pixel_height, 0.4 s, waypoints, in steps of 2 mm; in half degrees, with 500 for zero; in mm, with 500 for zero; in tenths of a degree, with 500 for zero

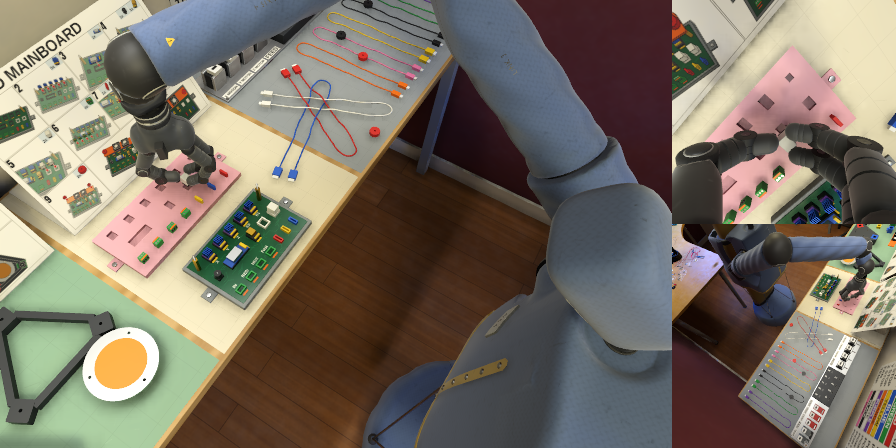R -285 836 611, 7 100 0, 99 -7 15, 9, tips 0 -18 158, 15 11 159, -15 16 160. Base. Camera 1618, 2 85 52, 100 -3 0

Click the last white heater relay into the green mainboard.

R194177406500571500491t500506498i500495497m500494497 B500500500
